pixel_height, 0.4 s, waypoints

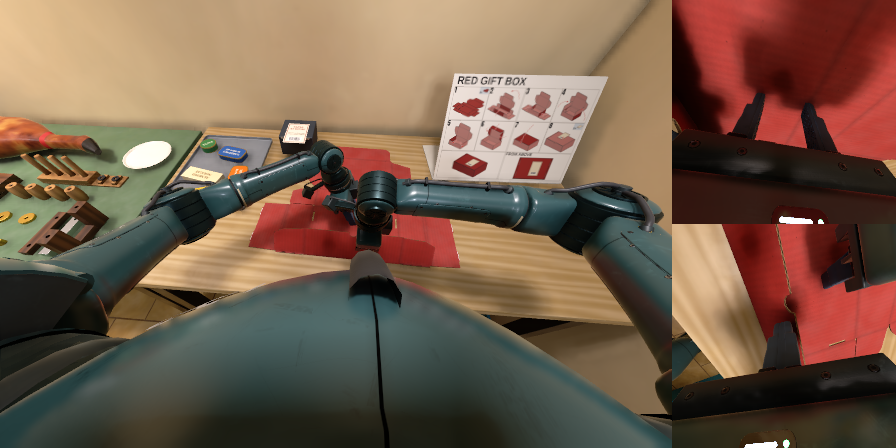R 71 469 290, 3 98 21, 12 -21 97, 0. L 51 515 403, 34 94 -4, 12 -1 99, 47. Base. Head 7 55. Camera 532, 0 81 58, 100 0 0

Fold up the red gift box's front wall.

R376233102489542527500 L351211030499500502501 B500500500
